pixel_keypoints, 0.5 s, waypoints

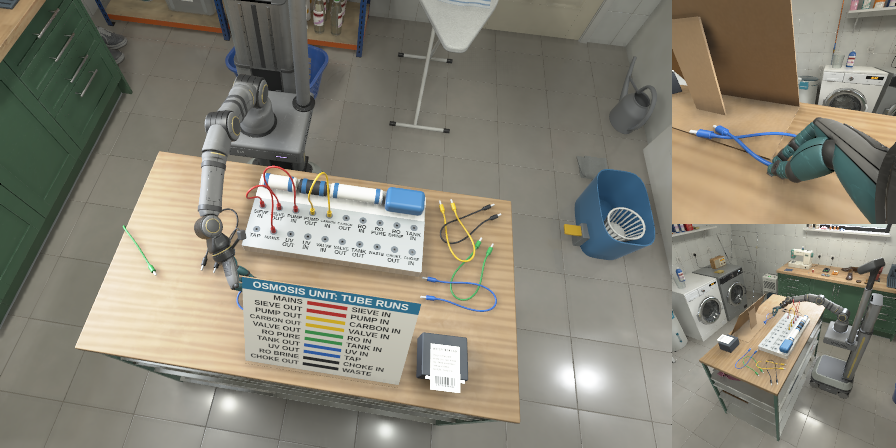R -236 180 1213, 67 43 61, -16 88 -45, 0, tips 14 30 106, 14 43 105, 6 38 53. Base. Camera 1191, 2 -45 -89

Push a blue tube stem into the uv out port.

R357532499393555495390565495t500516494i502487495m500499500 B500500500
